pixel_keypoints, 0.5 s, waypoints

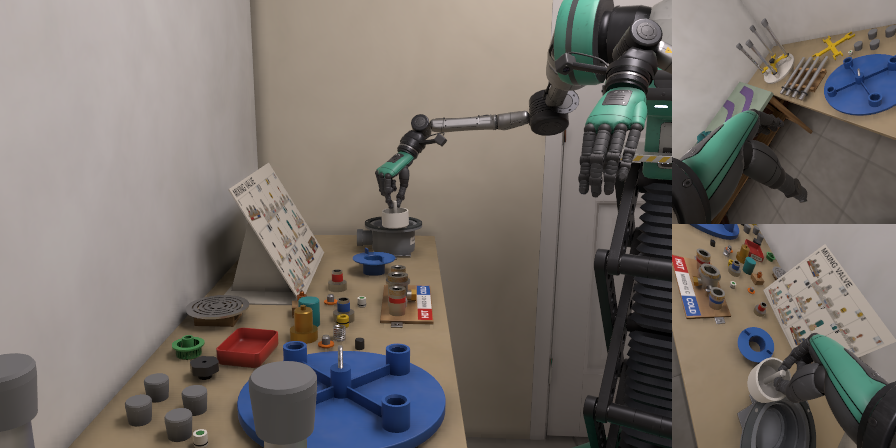R 157 -55 1738, 2 97 22, -84 14 -52, 0, tips 15 37 124, 16 59 125, 6 45 62, -10 43 56, -22 42 51. L 389 -65 959, 2 97 23, 58 -20 79, 96, tips 15 12 123, 21 -106 124, 4 -106 125, -13 -107 122, -28 -104 102. Base. Camera 508, -2 -97 -23

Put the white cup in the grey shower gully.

R556395555557458553554458556t500508498i501492497m500500500r500500500l501500500 L766310500770425500750442500 B500500500
